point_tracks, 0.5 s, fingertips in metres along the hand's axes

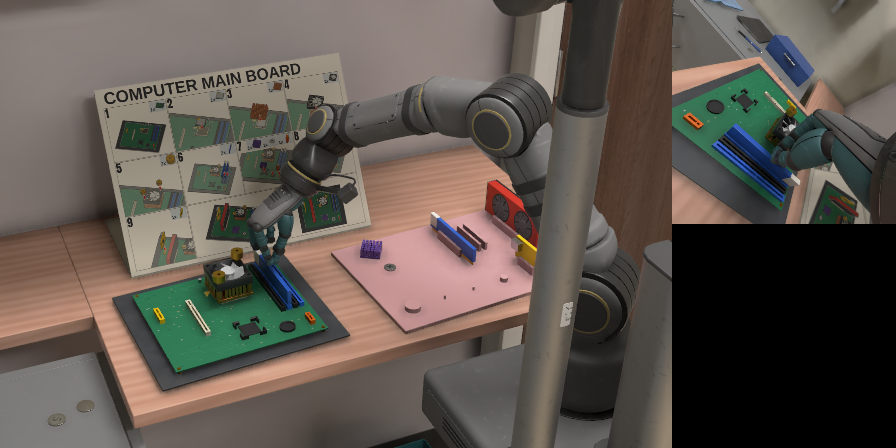R -98 51 1618, -1 85 52, -91 21 -36, 0, tips 12 34 105, 14 42 105, 6 37 55. Base. Camera 1831, 1 -85 -52
0: (268.9, 188.0, 1.556)
1: (276.6, 255.5, 1.622)
2: (264.3, 258.4, 1.615)
3 thumb: (0.012, 0.034, 0.105)
4 index: (0.014, 0.042, 0.105)
5 middle: (0.006, 0.037, 0.055)
base: (0.000, 0.000, 0.000)

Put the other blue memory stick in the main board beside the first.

0: (270.4, 179.1, 1.550)
1: (278.1, 247.2, 1.616)
2: (265.8, 250.0, 1.609)
3 thumb: (0.013, 0.034, 0.104)
4 index: (0.014, 0.043, 0.105)
5 middle: (0.006, 0.037, 0.058)
